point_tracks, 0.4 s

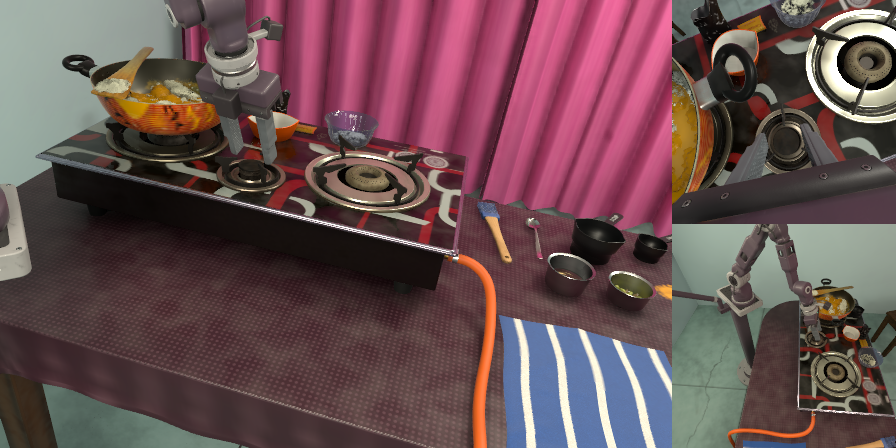R -133 -120 872, 4 62 78, 91 30 -28, 50. Camera 535, 11 -85 -52
0: (238.7, 87.1, 0.778)
1: (233.3, 142.6, 0.882)
2: (271.4, 154.1, 0.862)

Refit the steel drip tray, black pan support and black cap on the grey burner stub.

0: (228.3, 58.2, 0.732)
1: (214.4, 117.2, 0.841)
2: (275.3, 134.6, 0.811)
